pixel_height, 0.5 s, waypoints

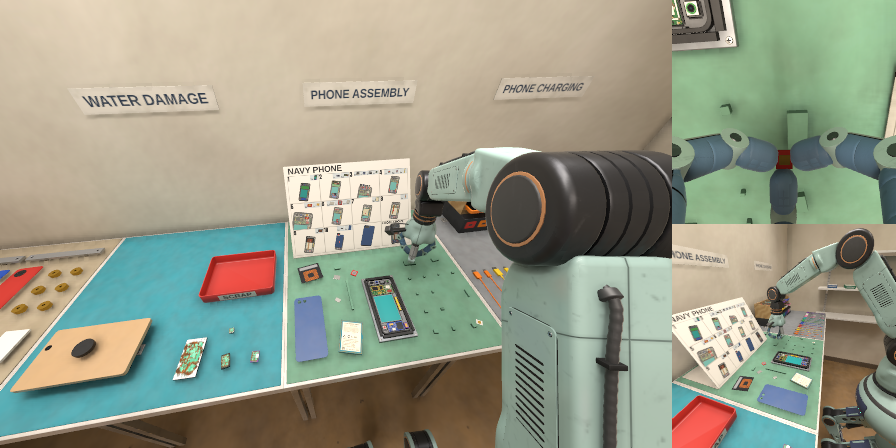R 237 526 476, 0 100 1, 42 -1 91, 11, tips 0 -13 132, 12 7 132, -12 6 132. Base. Camera 576, 0 64 77, 100 0 0

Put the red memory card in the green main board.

R392280043499493501489t500502499i497499498m503498498 B500500500
